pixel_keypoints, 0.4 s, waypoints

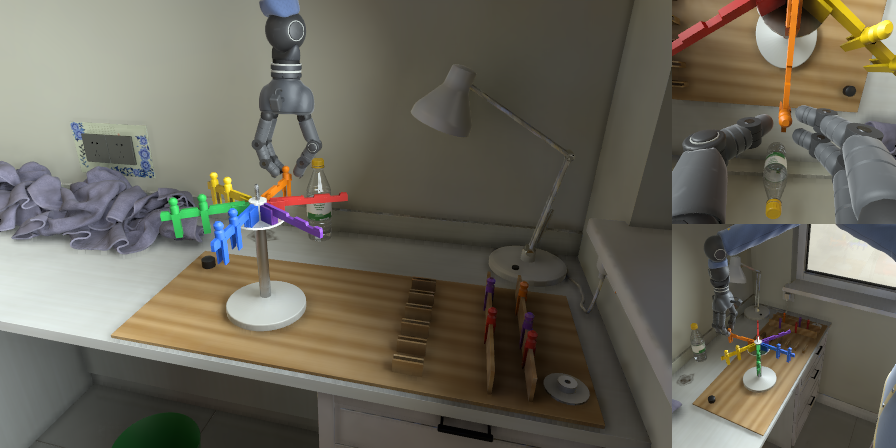R -102 -121 992, -3 93 37, -97 -11 22, 24, tips 0 -25 177, 15 23 178, -15 22 178. Base. Camera 558, -1 -91 -41

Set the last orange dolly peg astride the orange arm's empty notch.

R459294473472386474448383475t500501499i500500500m500501500 B500500500
